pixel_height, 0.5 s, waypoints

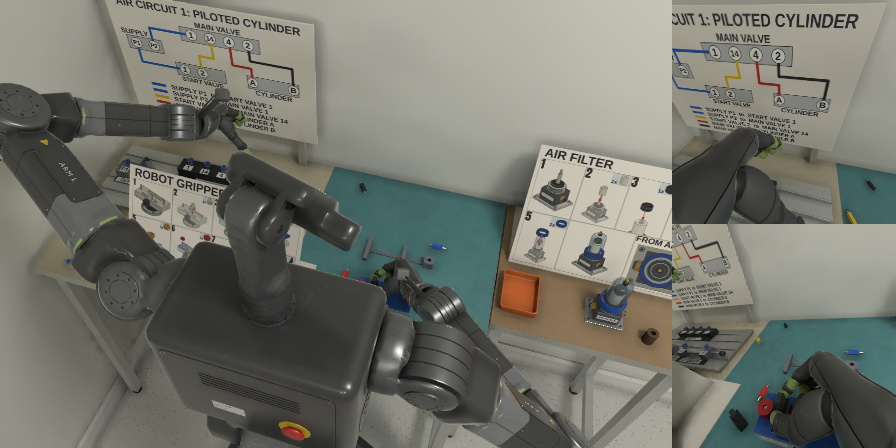R 87 1059 704, -70 68 21, 29 1 96, 6, tips 14 31 124, 16 60 126, 7 44 67, -10 40 59, -21 39 54. L -212 888 996, 57 81 13, 22 0 -98, 96, tips 15 12 123, 21 -106 124, 4 -106 125, -13 -107 122, -28 -104 102. Base. Camera 1159, 0 77 64, 100 0 0

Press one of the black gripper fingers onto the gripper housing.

R373281103500500500502t500498500i500501500m500500498r500501499l500500499 L243135271500500500500 B500500500
